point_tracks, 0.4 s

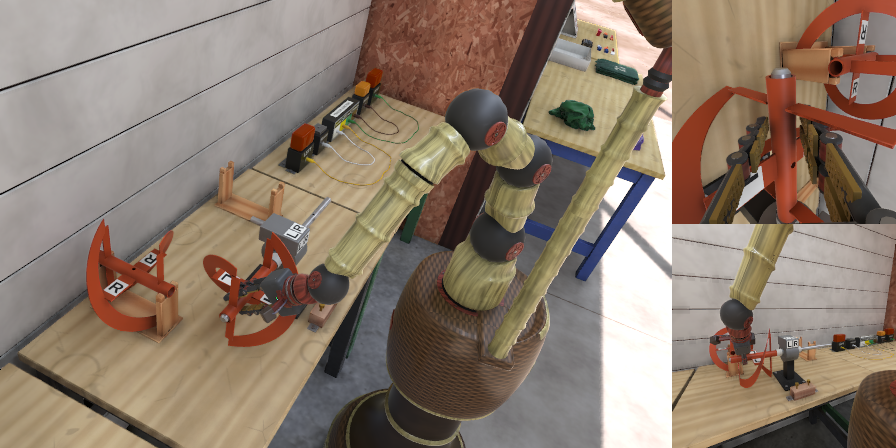R -220 179 1184, -74 22 64, -49 -82 -29, 38. Base. Camera 1059, 19 -78 -60
0: (274.6, 293.3, 1.108)
1: (246.9, 309.8, 1.193)
2: (233.3, 290.4, 1.176)
base: (0.000, 0.000, 0.000)

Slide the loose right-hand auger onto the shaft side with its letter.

0: (274.3, 294.2, 1.108)
1: (247.0, 310.8, 1.193)
2: (232.8, 290.7, 1.176)
